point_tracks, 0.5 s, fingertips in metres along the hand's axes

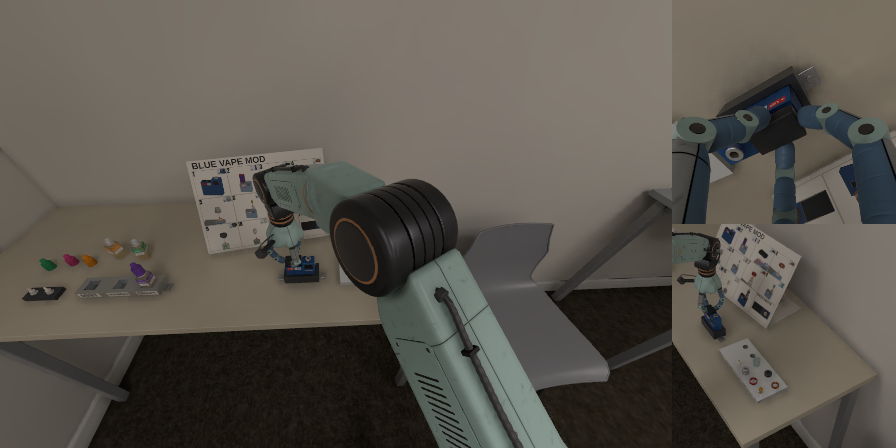R -131 99 711, 0 73 68, -54 -57 62, 27, tips 0 -21 146, 19 11 147, -19 12 147. Camera 1498, 0 -73 -69
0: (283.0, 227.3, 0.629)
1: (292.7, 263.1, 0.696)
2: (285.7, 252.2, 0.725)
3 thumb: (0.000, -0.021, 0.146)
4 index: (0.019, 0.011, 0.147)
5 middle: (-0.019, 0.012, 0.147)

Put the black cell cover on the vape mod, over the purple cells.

0: (283.3, 228.9, 0.632)
1: (291.9, 262.6, 0.704)
2: (287.0, 255.1, 0.724)
3 thumb: (0.000, -0.014, 0.143)
4 index: (0.017, 0.010, 0.146)
5 middle: (-0.010, 0.004, 0.143)
